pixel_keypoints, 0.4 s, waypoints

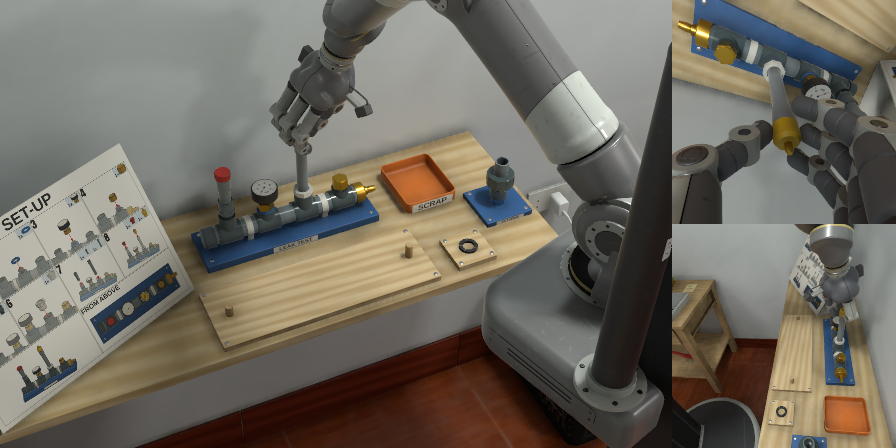R -59 -167 1897, -32 61 72, -69 37 -62, 24, tips 0 -22 175, 30 15 176, 0 25 179, -30 15 176. Base. Camera 1395, -1 -73 -68

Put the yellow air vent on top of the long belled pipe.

R476271487474335491453353489t500495500i500508500m500505500r500508501 B500500500
